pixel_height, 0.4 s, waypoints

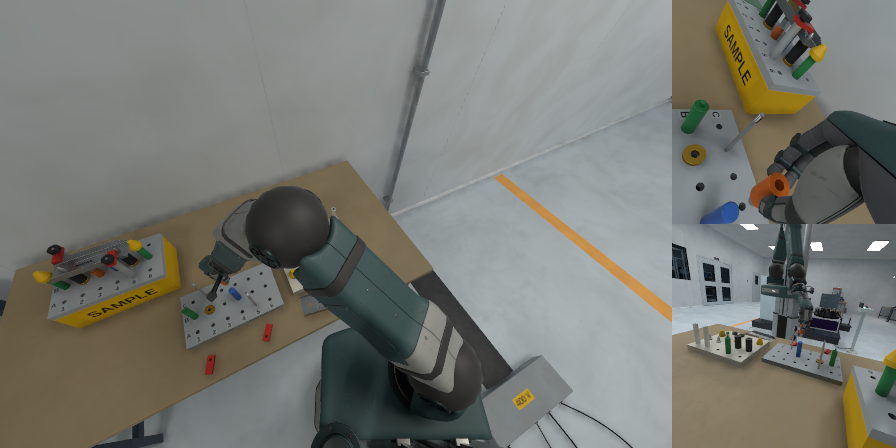R -361 726 319, 0 100 0, -88 0 47, 16, tips 15 31 124, 24 62 126, 6 61 125. Base. Head 0 54. Camera 898, 0 81 59, 100 0 0

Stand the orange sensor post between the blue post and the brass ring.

R216294100500493501486t502515495i498489496m500495498 B500500500
